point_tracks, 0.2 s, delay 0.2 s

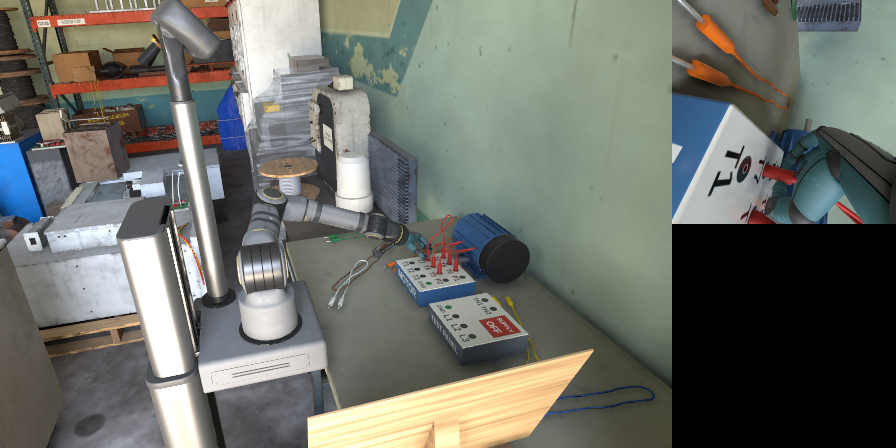R 290 99 1440, 72 69 -2, 44 -43 79, 8, tips 12 24 89, 15 52 92, 5 37 53. Base. Camera 764, -6 -91 -41
0: (401.1, 228.0, 1.442)
1: (428.0, 257.4, 1.429)
2: (430.6, 252.9, 1.451)
3: (0.012, 0.024, 0.089)
4: (0.015, 0.052, 0.092)
5: (0.005, 0.037, 0.053)
base: (0.000, 0.000, 0.000)

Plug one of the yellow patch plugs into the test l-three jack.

0: (392.1, 217.2, 1.439)
1: (417.4, 249.2, 1.412)
2: (423.4, 239.6, 1.462)
3: (0.013, 0.000, 0.103)
4: (0.013, 0.080, 0.104)
5: (0.005, 0.036, 0.062)
